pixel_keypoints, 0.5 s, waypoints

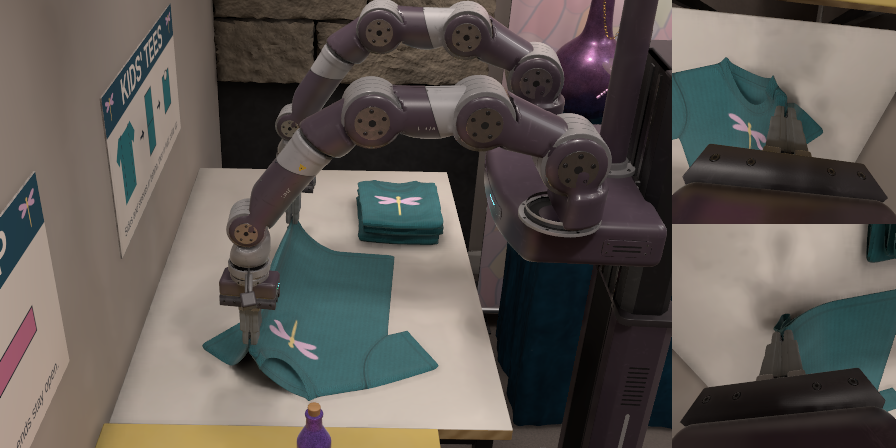R -96 -16 1805, -3 87 49, 99 8 -9, 4. L -148 193 1428, -3 87 49, -99 -8 8, 3. Base. Camera 967, 2 -87 -49

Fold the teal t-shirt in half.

R456372481448448482456449482 L416528475407616475418618476 B500500500
